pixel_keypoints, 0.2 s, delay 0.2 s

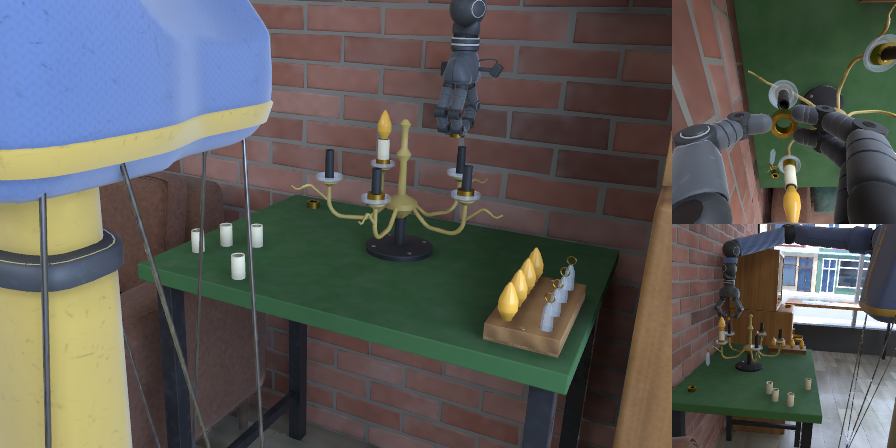R 272 -202 1489, -2 95 31, -54 25 -80, 23, tips 0 -26 159, 15 18 160, -15 22 160. Base. Camera 520, 2 -95 -32

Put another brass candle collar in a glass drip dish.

R630291499628372495624375503t500506498i500497499m500493497
